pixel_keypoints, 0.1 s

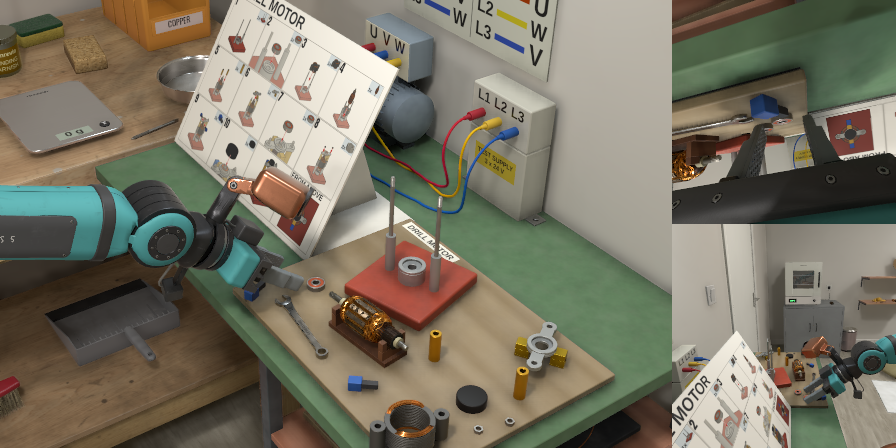R -72 64 1358, 66 29 69, -53 -48 70, 45. Camera 853, 0 -83 -56

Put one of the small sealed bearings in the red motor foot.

R382533500451577510443562489
